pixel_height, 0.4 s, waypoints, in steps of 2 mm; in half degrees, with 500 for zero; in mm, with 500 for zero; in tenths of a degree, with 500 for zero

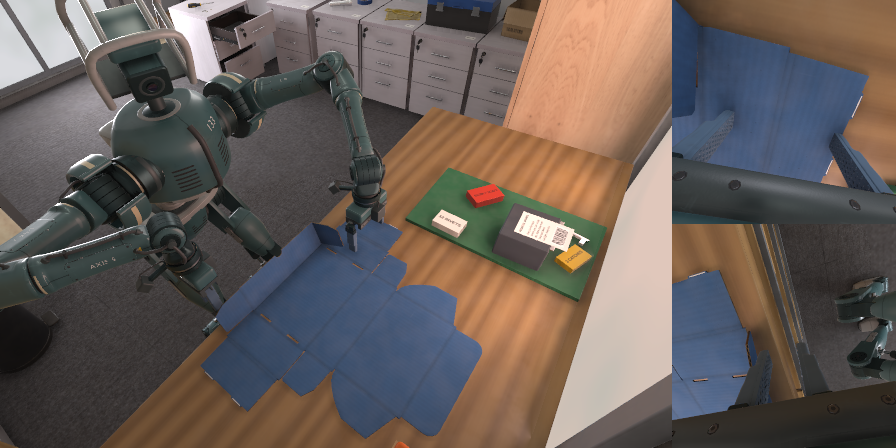R -316 708 437, 12 99 -9, -77 14 62, 30. L 39 752 654, 1 100 -1, 63 0 78, 110. Base. Camera 1587, -4 74 67, 100 6 0

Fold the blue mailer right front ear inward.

R223309437498500498500 L366234413500500501500 B500500500
